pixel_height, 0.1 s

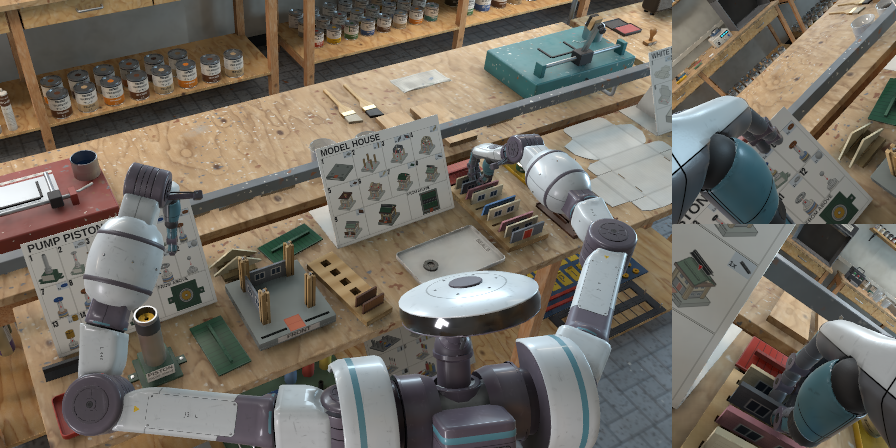R 490 1383 1813, -6 99 12, -46 -14 88, 1, tips 21 47 153, 34 69 155, 9 69 154. L -362 1145 1282, 0 100 0, 16 0 -99, 119, tips 22 14 152, 30 -130 154, 6 -130 154. Camera 1449, 2 66 75, 100 -3 0

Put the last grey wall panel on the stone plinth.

R477178065500500500499t502512496i498493498m499495498 L171227304
